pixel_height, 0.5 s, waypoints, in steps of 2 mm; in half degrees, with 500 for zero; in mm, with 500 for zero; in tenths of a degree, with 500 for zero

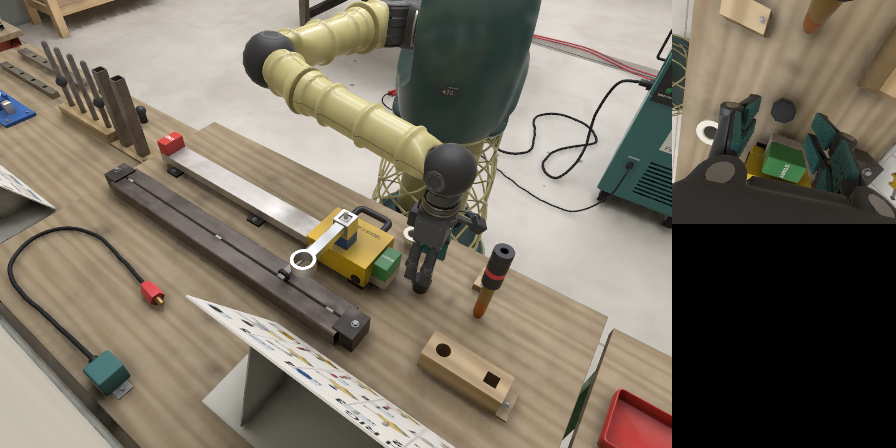R 186 677 563, -1 100 -1, -52 -1 -86, 67. Base. Camera 1611, 1 71 70, 100 -1 0

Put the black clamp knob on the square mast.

R421280437500501500500 B500500500
